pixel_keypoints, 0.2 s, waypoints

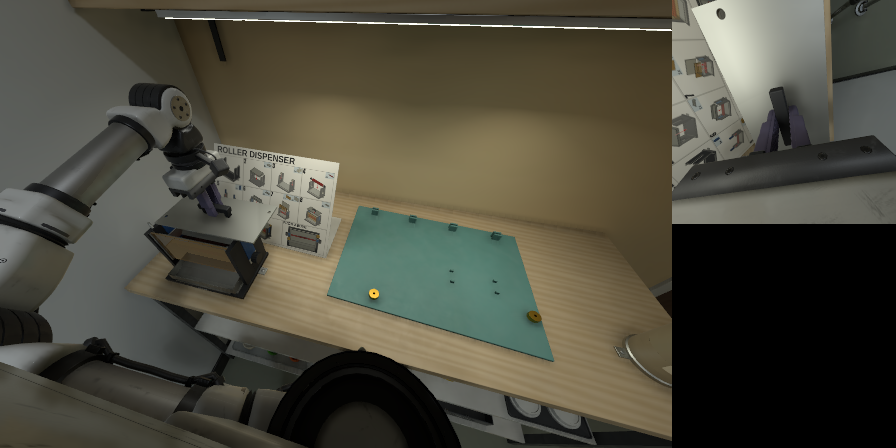R -287 -38 531, 0 70 72, -24 70 -68, 16. Base. Head 14 46. Camera 604, 0 -69 -72

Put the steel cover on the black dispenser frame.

R327410539356471523351479544 B499500500
